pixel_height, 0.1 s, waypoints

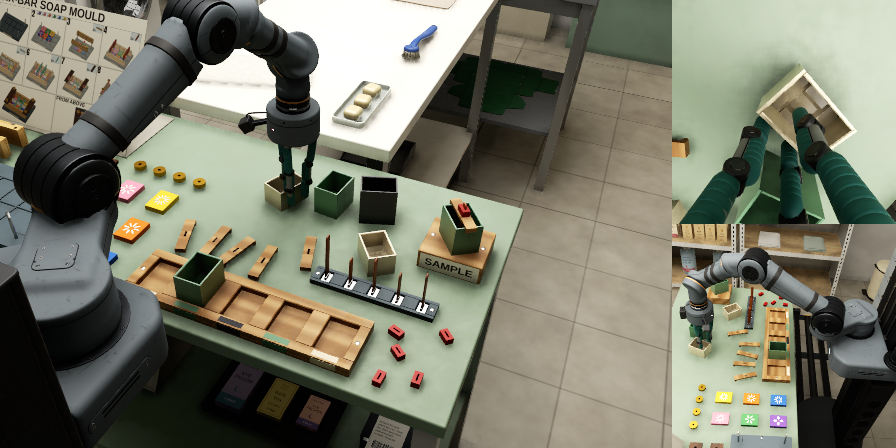R -62 815 1097, 0 100 0, -70 0 71, 27. Base. Camera 847, 2 63 77, 100 -3 0

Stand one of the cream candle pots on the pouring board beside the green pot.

R294191033500498500473 B500500500
